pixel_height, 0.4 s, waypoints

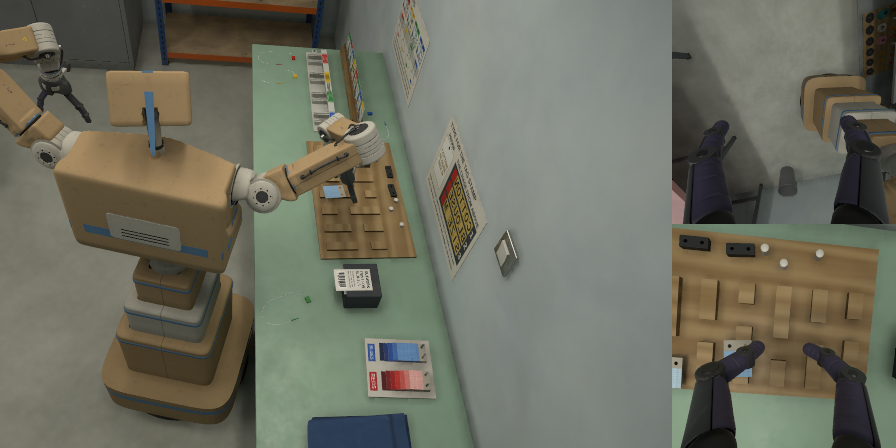R 269 1408 1220, 36 93 5, 16 -1 -99, 45, tips 0 -31 146, 0 30 147. L -662 1294 1327, 0 100 0, 99 0 -16, 126, tips 0 75 146, 0 -74 147. Base. Camera 1528, 12 79 60, 99 -15 0

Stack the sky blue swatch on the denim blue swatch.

R341180086501496501501t500500500i500501500 L063113234500500500500
